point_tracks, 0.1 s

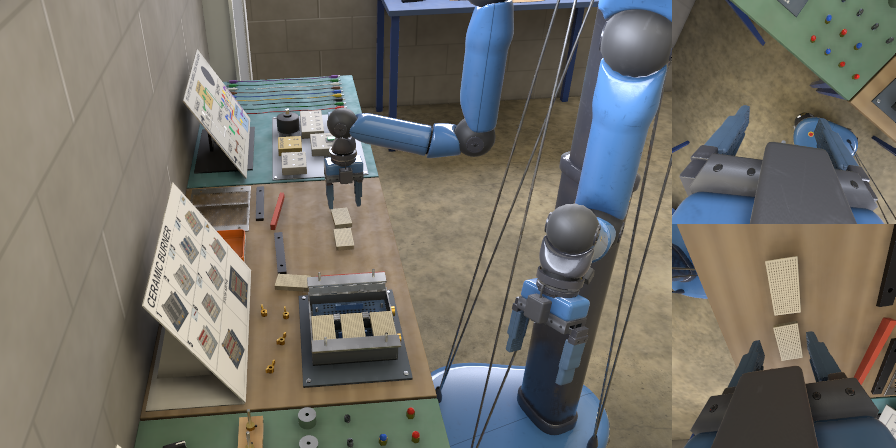R 22 -59 1776, 3 84 55, -99 10 -11, 62. L 325 216 1083, -13 94 32, -54 -34 77, 94. Base. Camera 1841, -2 -83 -56
0: (342.3, 159.9, 1.710)
1: (358.6, 199.0, 1.781)
2: (327.8, 202.2, 1.771)
10: (555.4, 290.2, 1.045)
11: (511.7, 341.3, 1.127)
12: (566.6, 376.5, 1.039)
base: (0.000, 0.000, 0.000)

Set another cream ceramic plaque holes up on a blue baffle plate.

0: (339.8, 162.9, 1.748)
1: (355.7, 200.8, 1.820)
2: (325.6, 204.0, 1.810)
